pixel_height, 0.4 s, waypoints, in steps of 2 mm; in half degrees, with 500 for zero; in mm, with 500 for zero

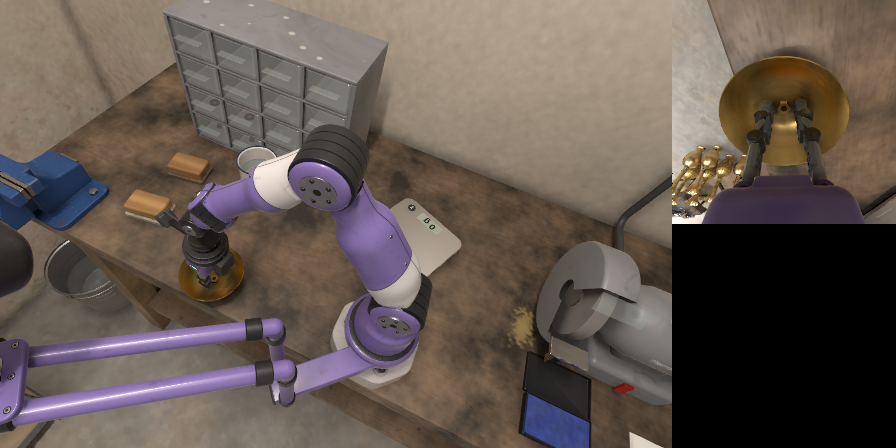R -165 624 301, -9 99 5, 51 0 86, 22. Camera 1525, 9 82 57, 99 -11 0

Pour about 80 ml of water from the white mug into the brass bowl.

R212260466500500500507
